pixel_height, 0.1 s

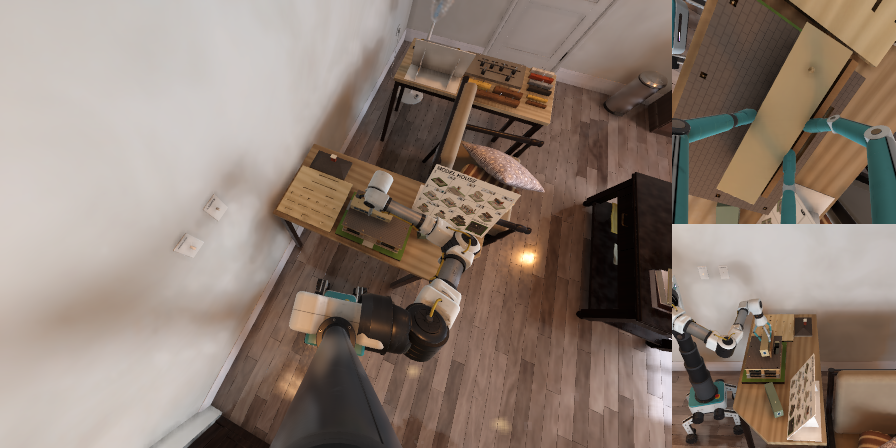R 187 1038 501, 6 99 14, 40 -15 90, 53, tips 0 -42 199, 21 19 197, -21 20 197. Base. Camera 1212, 0 93 36, 100 0 0

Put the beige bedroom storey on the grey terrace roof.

R372205172500500500486t500505500i499497500m501497500 B500500500
